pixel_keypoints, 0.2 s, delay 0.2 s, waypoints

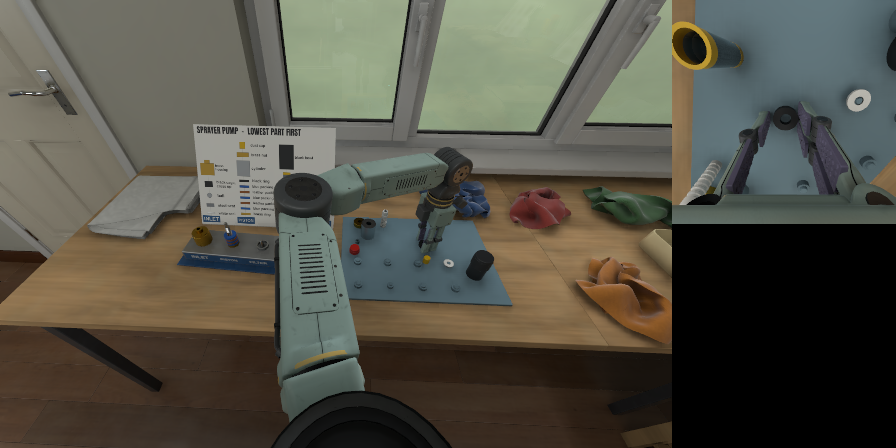R 258 48 764, 0 72 69, 27 66 -70, 35. Base. Camera 1320, 0 -72 -69

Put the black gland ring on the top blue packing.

R598477500584517492591531507 B500499500
